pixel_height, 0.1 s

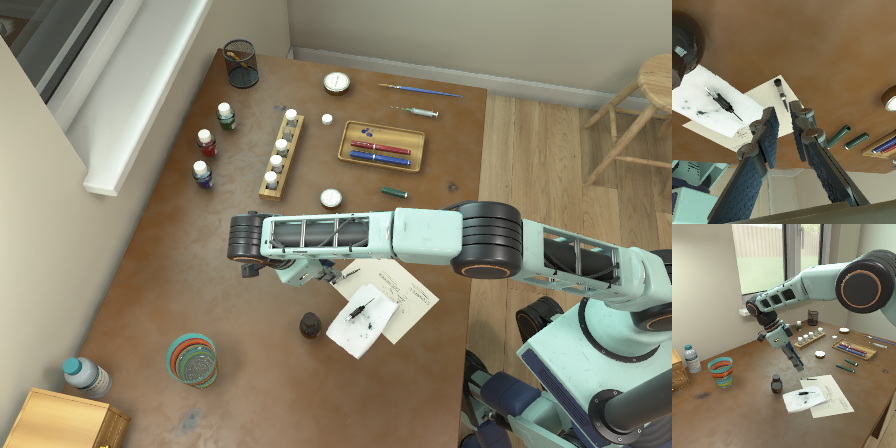R -5 977 475, 43 87 24, -49 0 87, 17. Camera 1054, 1 86 51, 100 -1 0

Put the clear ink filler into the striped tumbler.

R328269074500500500500
